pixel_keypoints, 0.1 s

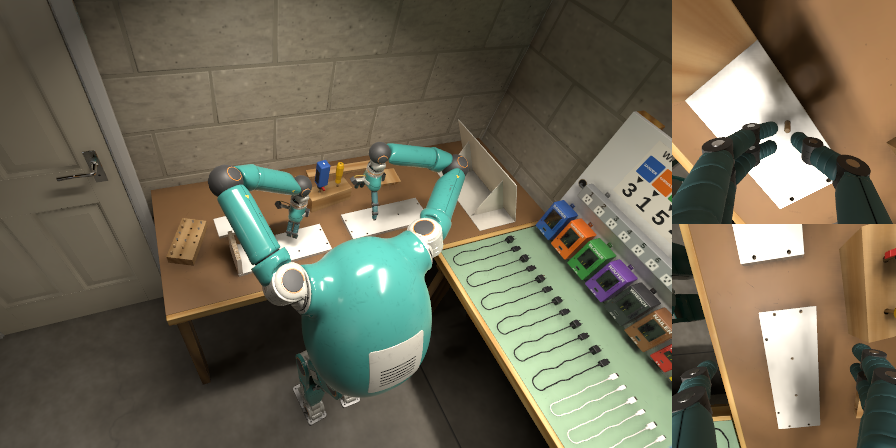R 115 -88 1476, -13 62 77, -31 -76 57, 126, tips 0 -81 142, 12 80 143, -12 80 144. L -156 25 1485, -17 65 74, 24 -70 67, 14, tips 0 16 145, 12 -15 147, -12 -15 147. Base. Camera 1234, 12 -63 -77

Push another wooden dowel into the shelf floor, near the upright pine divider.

R536430500t500500500i500500500m500500500 L457480492457506494455516495t500499500i500500500m500500500 B500500500
